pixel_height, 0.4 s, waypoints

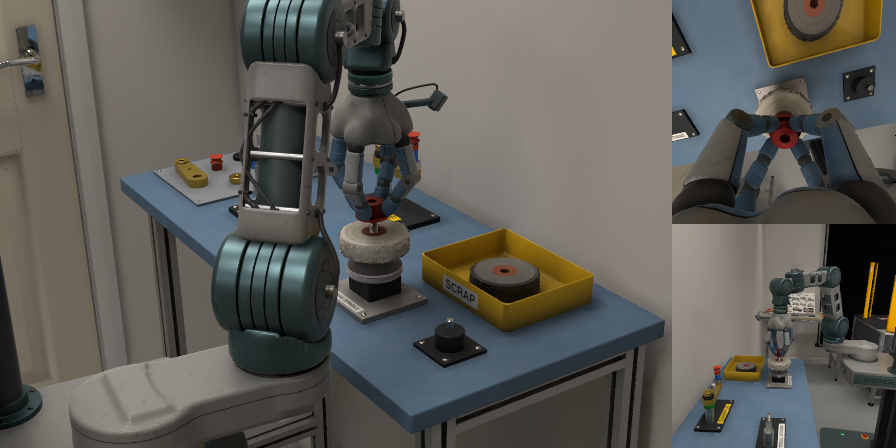R 30 596 1435, 0 100 0, -47 0 -88, 27, tips 0 -21 157, 23 0 157, 0 25 158, -23 0 157. Base. Camera 746, -1 40 92, 100 3 0

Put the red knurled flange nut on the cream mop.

R371202148499500500485t500523487i468500481m500466479r532500481 B500500500
